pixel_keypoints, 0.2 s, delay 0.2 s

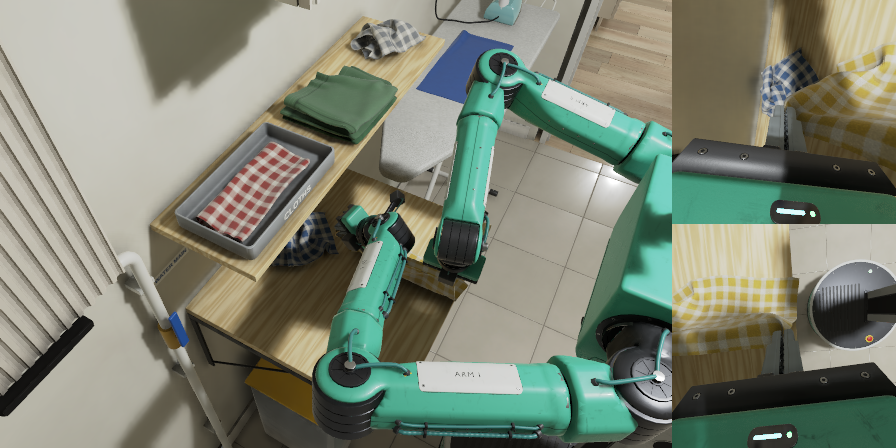R 243 106 1145, 13 36 92, 91 33 -26, 2. L 13 9 1230, -45 -7 89, 59 73 35, 2. Base. Camera 1110, -1 -64 -77

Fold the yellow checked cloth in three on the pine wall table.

R608578504602599503609602505 L520536502499532502495526505 B500500500
